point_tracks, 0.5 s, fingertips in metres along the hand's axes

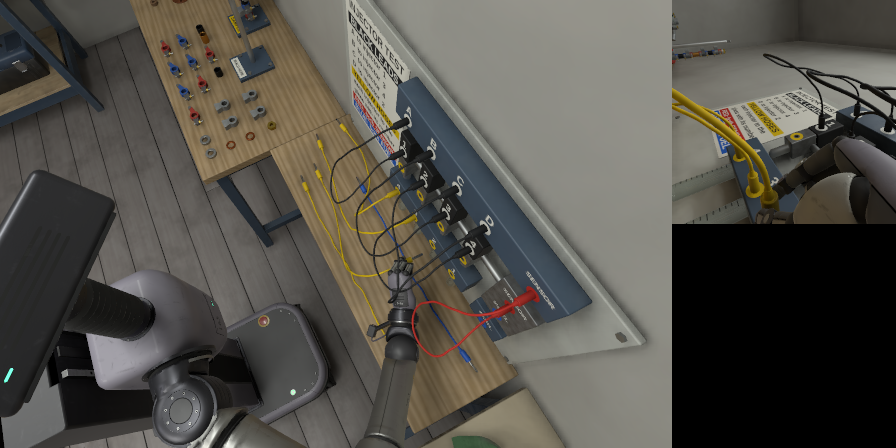R 158 92 899, 36 -53 77, -31 -84 -44, 3, tips 12 28 104, 13 50 106, 6 38 53, -8 36 48. Base. Camera 1819, -8 -38 -92
0: (390.1, 298.2, 0.807)
1: (404.2, 266.8, 0.904)
2: (401.8, 258.9, 0.894)
3 thumb: (0.012, 0.028, 0.104)
4 index: (0.013, 0.050, 0.106)
5 middle: (0.006, 0.038, 0.053)
6 ring: (-0.008, 0.036, 0.048)
base: (0.000, 0.000, 0.000)

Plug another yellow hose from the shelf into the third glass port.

0: (393.5, 295.4, 0.807)
1: (405.6, 262.1, 0.902)
2: (403.4, 255.4, 0.893)
3 thumb: (0.013, 0.035, 0.102)
4 index: (0.014, 0.042, 0.104)
